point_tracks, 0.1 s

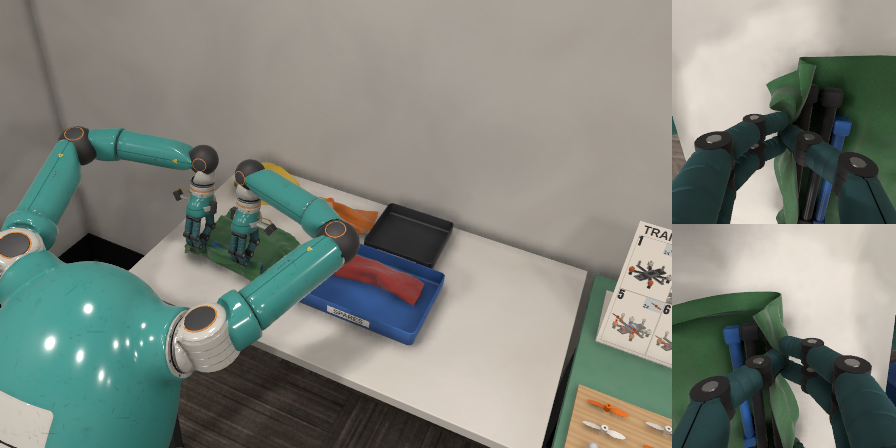R -228 90 1611, -13 87 47, -48 36 -80, 0, tips 0 -7 146, 12 4 147, -12 3 147. L -349 50 1658, -13 87 48, 47 -37 80, 0, tips 0 6 145, 12 -5 146, -12 -5 146. Base. Camera 1163, 5 -77 -64
0: (246.5, 216.8, 1.554)
1: (245.9, 257.3, 1.619)
2: (241.1, 260.6, 1.603)
3: (0.000, -0.007, 0.146)
4: (0.012, 0.004, 0.147)
5: (-0.012, 0.003, 0.147)
10: (200.9, 201.0, 1.601)
11: (201.8, 240.8, 1.666)
12: (196.8, 243.8, 1.650)
13: (0.000, 0.006, 0.145)
14: (0.012, -0.005, 0.146)
15: (-0.012, -0.005, 0.146)
base: (0.000, 0.000, 0.000)

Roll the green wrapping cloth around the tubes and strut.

0: (246.4, 216.0, 1.553)
1: (245.9, 256.6, 1.618)
2: (241.1, 259.8, 1.602)
3: (0.000, 0.020, 0.129)
4: (0.012, -0.017, 0.135)
5: (-0.012, -0.016, 0.135)
10: (201.1, 200.4, 1.600)
11: (202.1, 240.3, 1.666)
12: (197.1, 243.3, 1.650)
13: (0.000, -0.020, 0.129)
14: (0.012, 0.015, 0.136)
15: (-0.012, 0.015, 0.136)
